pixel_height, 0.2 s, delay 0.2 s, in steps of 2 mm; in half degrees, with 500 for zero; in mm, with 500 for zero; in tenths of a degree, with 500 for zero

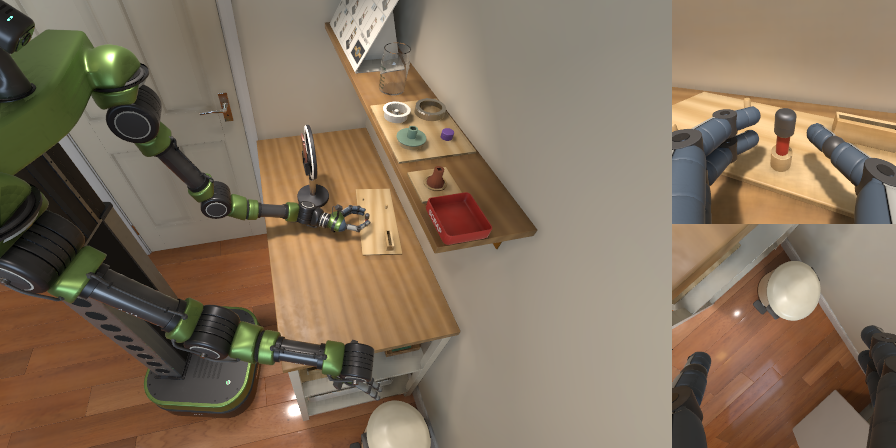R 64 1052 275, 29 95 -5, 89 -29 -35, 126, tips 0 -75 146, 12 74 147, -12 74 147. L 126 1040 901, 95 10 29, 29 0 -96, 41, tips 0 29 145, 12 -29 146, -12 -29 147. Base. Camera 1917, 1 77 64, 100 -1 0

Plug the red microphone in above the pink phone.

R352383432 L365216438500500500472t500487500i500515500m500514500 B500500500
